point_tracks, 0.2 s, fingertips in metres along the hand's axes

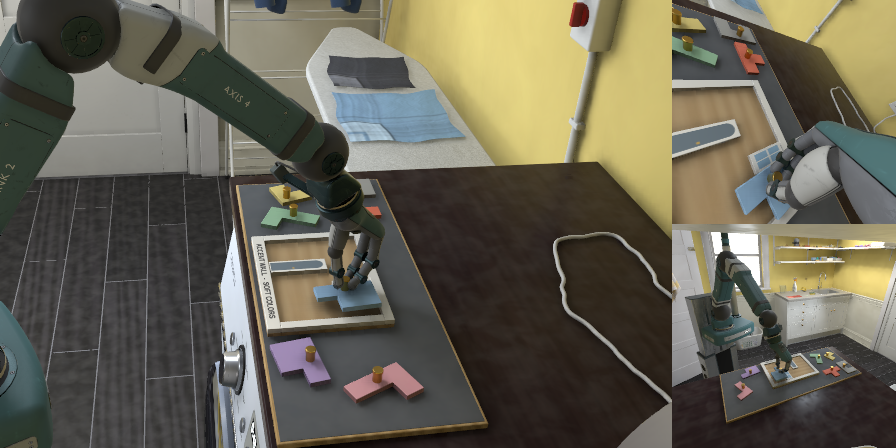R 16 80 1209, -21 91 37, 78 -7 62, 6, tips 16 34 125, 24 58 125, 7 53 125. Base. Camera 1809, 5 -84 -53
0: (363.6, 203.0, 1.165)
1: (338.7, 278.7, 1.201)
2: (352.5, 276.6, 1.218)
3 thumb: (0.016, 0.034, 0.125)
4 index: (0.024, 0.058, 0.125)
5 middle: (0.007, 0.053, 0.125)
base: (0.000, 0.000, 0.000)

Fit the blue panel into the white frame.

0: (364.1, 203.5, 1.165)
1: (340.4, 278.6, 1.203)
2: (351.0, 277.2, 1.216)
3 thumb: (0.016, 0.039, 0.123)
4 index: (0.023, 0.055, 0.124)
5 middle: (0.007, 0.051, 0.124)
